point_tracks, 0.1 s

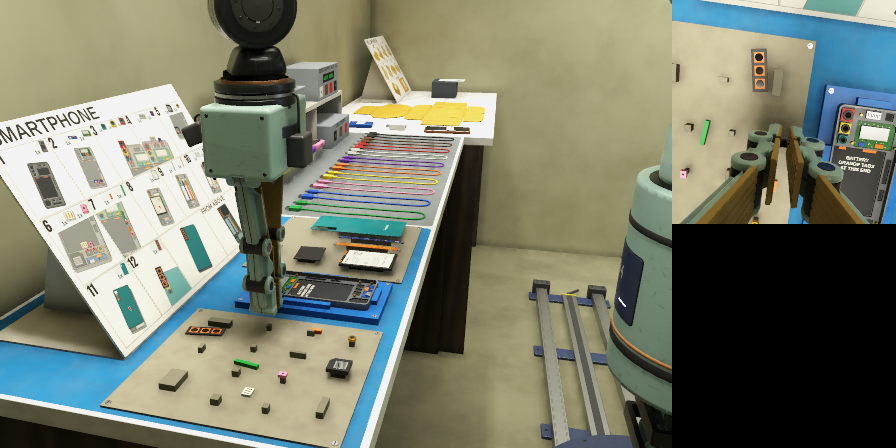R -88 87 727, 1 94 35, 26 -34 90, 8. Camera 1181, -1 -94 -35
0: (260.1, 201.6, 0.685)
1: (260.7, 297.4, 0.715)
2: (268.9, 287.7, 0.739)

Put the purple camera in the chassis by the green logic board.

0: (260.4, 182.5, 0.715)
1: (261.2, 275.3, 0.744)
2: (269.0, 266.7, 0.769)
